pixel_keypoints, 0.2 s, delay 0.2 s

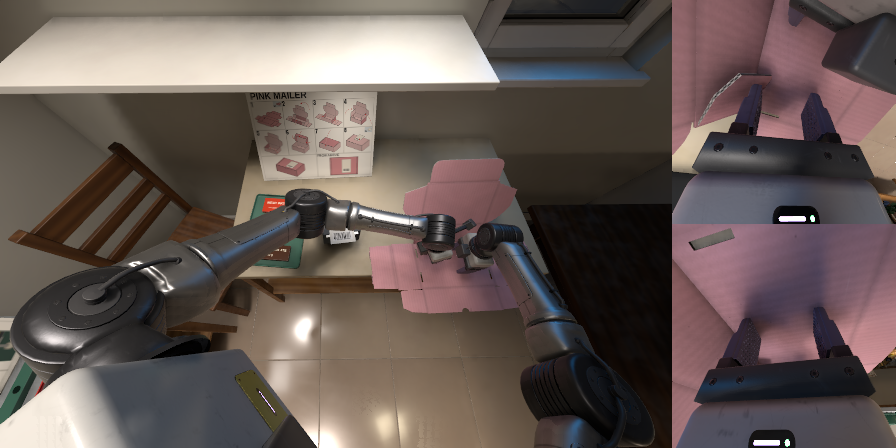R 401 113 717, -4 45 89, 1 89 -45, 66. L 303 83 697, 31 36 88, 22 87 -43, 50. Base. Head 43 63. Camera 1487, 0 -45 -89

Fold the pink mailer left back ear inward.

R645533511619534509625573509 L600549415599565444595551417 B500500500
